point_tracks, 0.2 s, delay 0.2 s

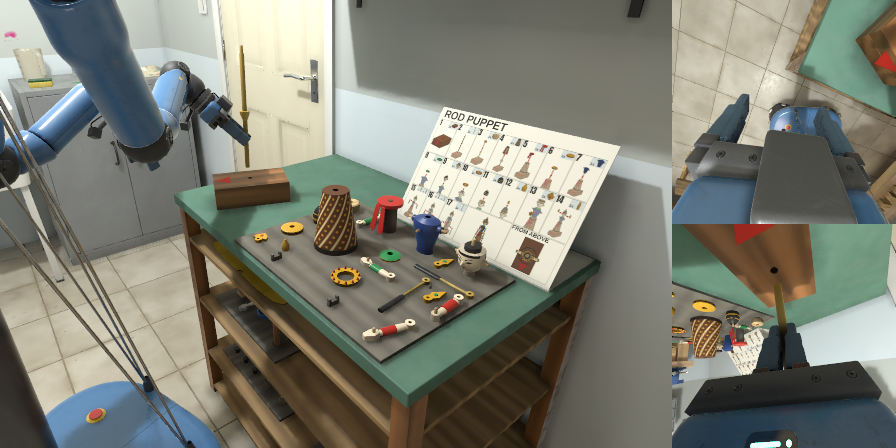R -246 -229 1216, 69 62 38, -8 -45 89, 11. L -529 -173 1247, 16 78 61, 77 28 -57, 94. Base. Camera 520, 0 -89 -45
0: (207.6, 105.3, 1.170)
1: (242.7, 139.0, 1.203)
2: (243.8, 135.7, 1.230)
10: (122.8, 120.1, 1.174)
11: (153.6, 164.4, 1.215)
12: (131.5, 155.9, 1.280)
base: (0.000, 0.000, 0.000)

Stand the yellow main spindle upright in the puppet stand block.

0: (207.4, 108.1, 1.173)
1: (243.2, 140.5, 1.210)
2: (243.9, 138.4, 1.227)
10: (122.8, 120.4, 1.174)
11: (153.5, 164.8, 1.215)
12: (131.4, 156.2, 1.280)
